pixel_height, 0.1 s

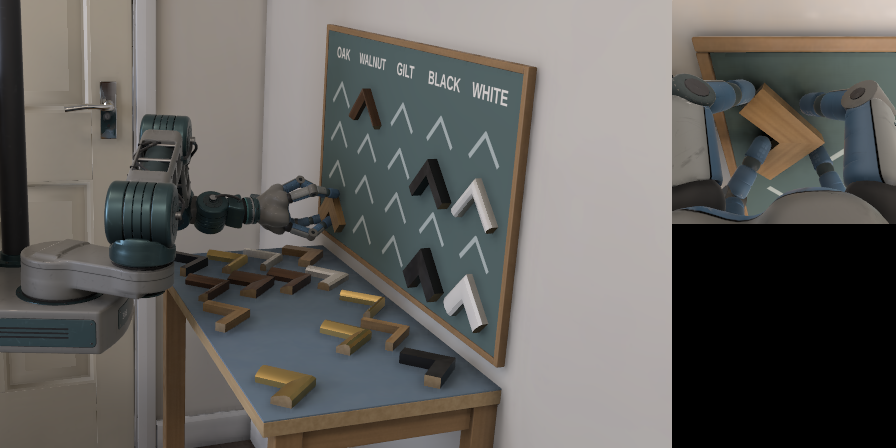R 2 525 2027, 94 -1 35, 25 -71 -66, 88, tips 0 -52 157, 34 0 154, 0 55 158, -34 0 154. Base. Camera 641, 1 27 96, 100 -5 0

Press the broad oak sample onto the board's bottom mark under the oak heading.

R318206116500500500519t500488501i520500502m500509500r480500502 B500500500
